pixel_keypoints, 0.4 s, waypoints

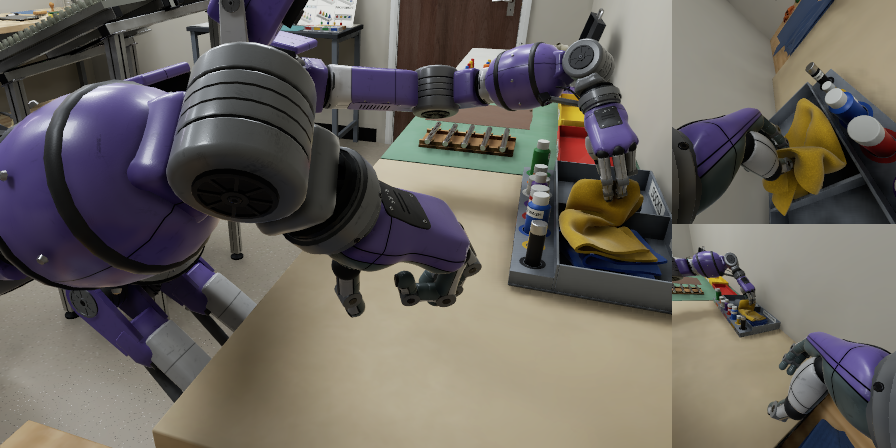R 48 57 448, -1 68 73, 96 -19 20, 51, tips 15 14 124, 24 80 125, 6 80 125, -10 41 66. L 458 -55 910, 29 89 34, 16 -39 90, 0, tips 16 -42 123, 23 -59 124, 5 -54 125, -10 -43 56. Base. Camera 455, 0 -89 -45

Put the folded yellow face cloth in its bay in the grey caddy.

R574443500514618499599587501t500500500i500500500m500500501r500500500 L765360468770457483775467479t502477489i499509496m500514493r500501500 B500500500
